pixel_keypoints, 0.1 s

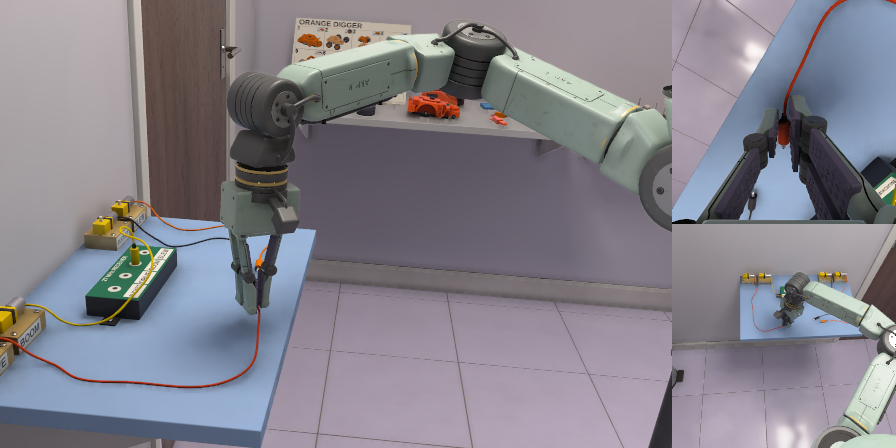R -105 91 871, -9 94 32, -86 9 -50, 10. Camera 459, 6 -93 -37

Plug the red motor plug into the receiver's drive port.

R419438528417576493403576500
